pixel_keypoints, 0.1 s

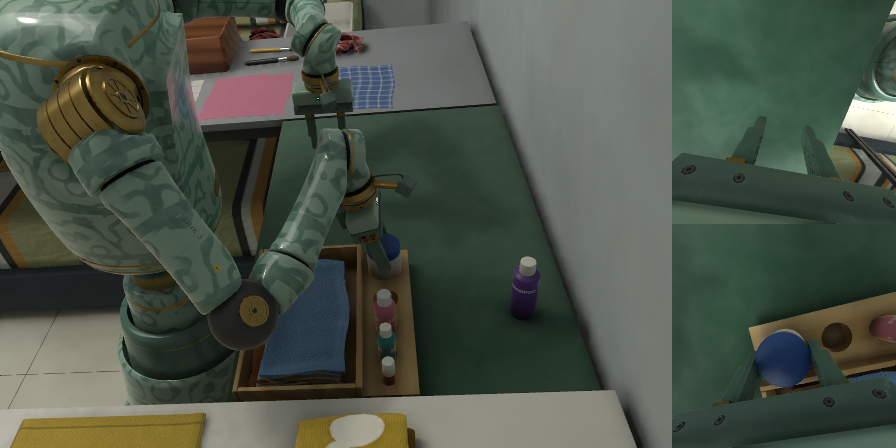R 82 46 1046, 36 73 58, -5 64 -77, 58. L -14 -166 1208, 10 77 63, -99 4 11, 45. Base. Camera 1537, -10 -77 -63

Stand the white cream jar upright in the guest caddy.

R523462502546519500546561504 L485293500 B500500500
